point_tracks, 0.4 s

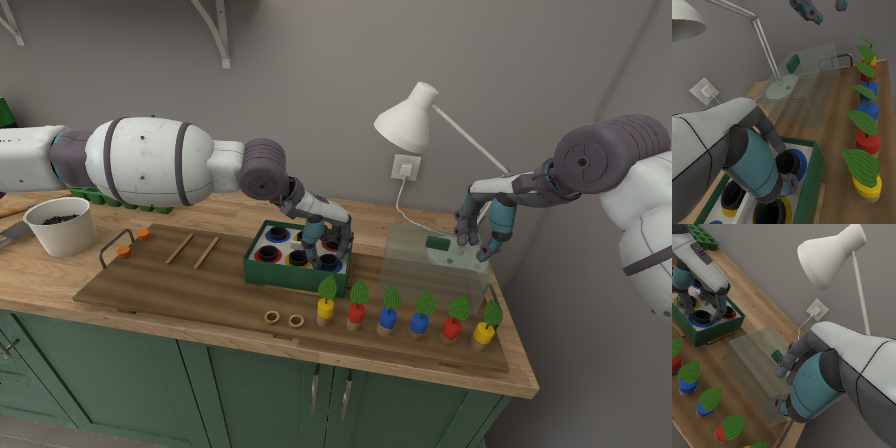R 257 37 592, -8 83 56, -21 -56 80, 25, tips 21 35 153, 34 81 154, 9 81 154. L -17 73 715, 0 86 51, -84 28 -46, 22, tips 22 -30 153, 22 -88 154, 9 -55 78. Base. Camera 1488, 8 -82 -56
0: (499.3, 184.6, 0.525)
1: (482.4, 250.9, 0.574)
2: (468.6, 235.9, 0.610)
3: (0.021, 0.035, 0.153)
4: (0.034, 0.081, 0.154)
5: (0.009, 0.081, 0.154)
10: (326.4, 207.9, 0.653)
11: (319.1, 258.9, 0.705)
12: (335.2, 252.8, 0.724)
13: (0.022, -0.030, 0.153)
14: (0.022, -0.088, 0.154)
15: (0.009, -0.055, 0.078)
base: (0.000, 0.000, 0.000)

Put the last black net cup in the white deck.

0: (499.1, 184.5, 0.525)
1: (482.2, 250.8, 0.574)
2: (468.5, 235.8, 0.610)
10: (326.2, 207.9, 0.654)
11: (318.5, 259.0, 0.705)
12: (335.4, 252.6, 0.725)
13: (0.022, -0.028, 0.153)
14: (0.022, -0.090, 0.155)
